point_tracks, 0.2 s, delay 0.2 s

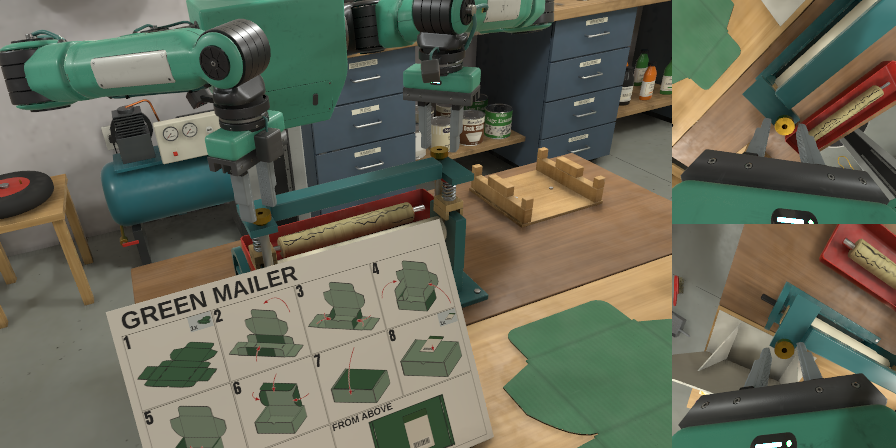R -109 -26 774, 7 86 51, 49 -47 73, 38. L 172 -136 915, 8 86 51, -87 -19 46, 38. Base. Camera 1420, -8 -86 -51
0: (243.8, 122.5, 0.713)
1: (244.7, 213.7, 0.753)
2: (269.4, 195.0, 0.795)
10: (440.5, 68.3, 0.854)
11: (422.5, 138.7, 0.928)
12: (456.2, 143.1, 0.901)
base: (0.000, 0.000, 0.000)

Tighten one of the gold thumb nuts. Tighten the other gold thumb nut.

0: (244.5, 121.9, 0.713)
1: (264.3, 212.2, 0.751)
2: (251.4, 195.4, 0.797)
10: (440.3, 68.2, 0.854)
11: (424.1, 144.9, 0.905)
12: (453.7, 136.7, 0.924)
